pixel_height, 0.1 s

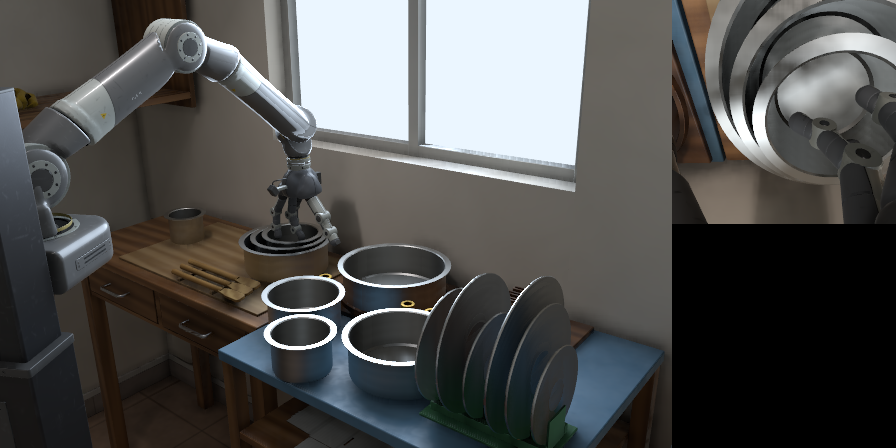R -104 615 1651, 3 100 -3, -67 5 74, 106, tips 0 -115 162, 30 75 178, 0 15 178, -30 75 178. Base. Camera 721, -1 34 94, 100 4 0

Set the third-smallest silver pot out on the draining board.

R304242080500500500501t500499499i500500500m500500500r500500500 B500500500
